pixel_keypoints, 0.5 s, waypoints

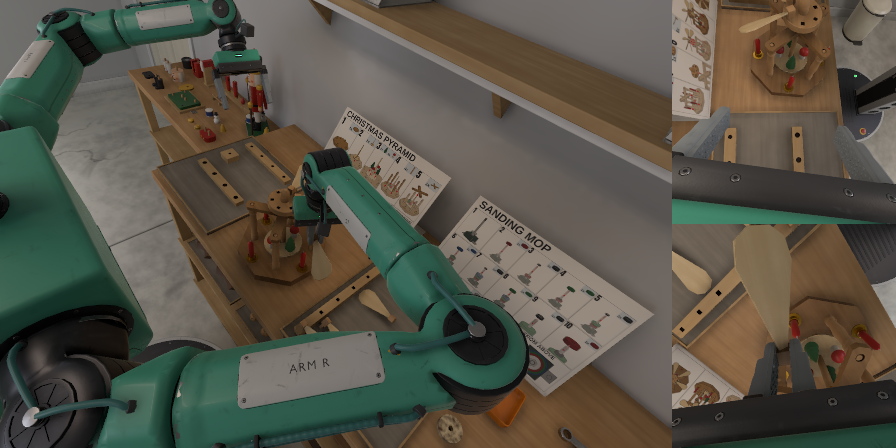R -48 33 728, -16 64 75, -97 6 -25, 13. L -237 -329 840, 20 94 27, -84 31 -45, 110. Base. Camera 773, 14 -65 -74

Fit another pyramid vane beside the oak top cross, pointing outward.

R455394469455461465447456478 L399244499386321497435312502 B500500500
